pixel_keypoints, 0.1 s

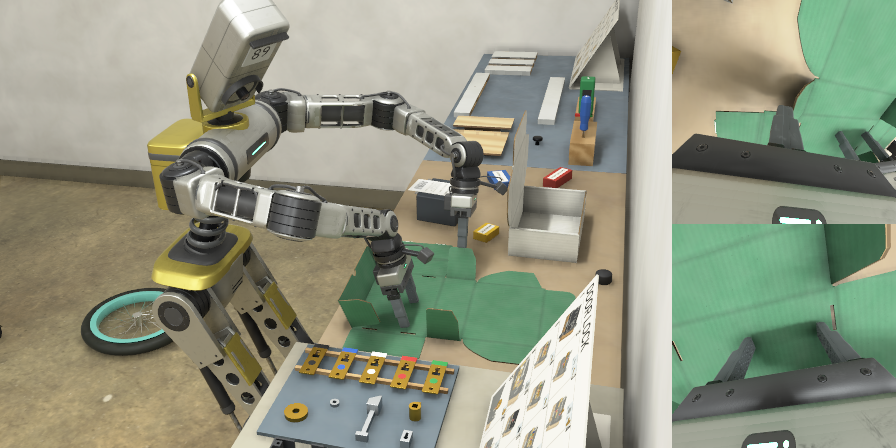R 157 185 1753, 31 88 36, -28 45 -85, 87. L 297 44 1906, -1 98 22, -28 20 -94, 0. Base. Camera 989, -6 -89 -46

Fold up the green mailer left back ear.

R556563503576612505566655502 L626458485623536488624532488 B500500500
